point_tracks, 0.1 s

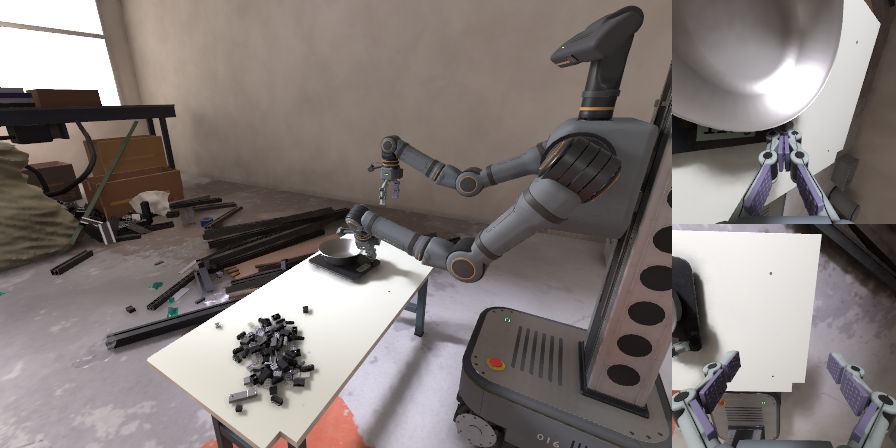R 219 -92 1316, 3 94 35, 56 -31 77, 106. L 128 109 1137, 26 56 79, 31 -82 48, 0. Camera 553, -2 -94 -35
0: (389.5, 171.4, 1.273)
1: (381.7, 204.6, 1.267)
2: (394.9, 196.8, 1.364)
10: (365.0, 235.9, 1.042)
11: (372.0, 251.4, 1.142)
12: (370.6, 256.3, 1.132)

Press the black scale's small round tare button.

0: (389.5, 171.4, 1.273)
1: (381.7, 204.6, 1.267)
2: (394.8, 196.7, 1.364)
10: (365.1, 237.2, 1.044)
11: (372.1, 252.6, 1.144)
12: (370.7, 257.5, 1.134)
